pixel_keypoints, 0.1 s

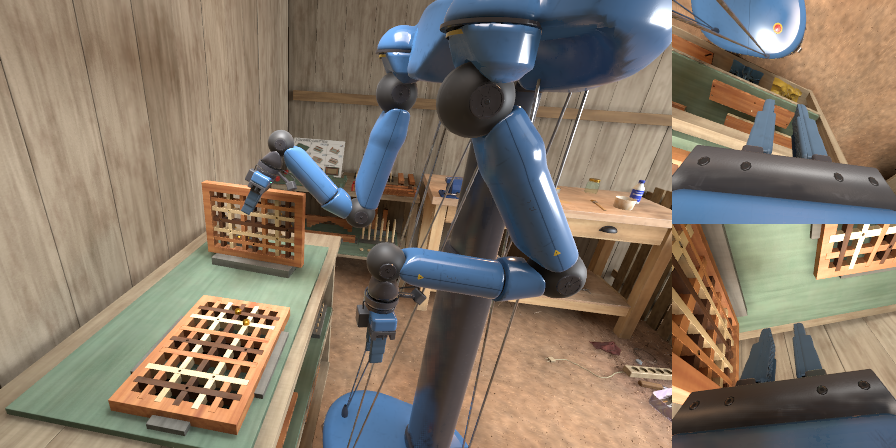R -269 -49 1016, -49 83 26, -3 28 -96, 25. L 83 279 724, -6 92 39, 11 39 -91, 24. Base. Camera 1472, 6 -92 -38

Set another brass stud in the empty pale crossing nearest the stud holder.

R432407530415453526411457527 L543621500 B500500500
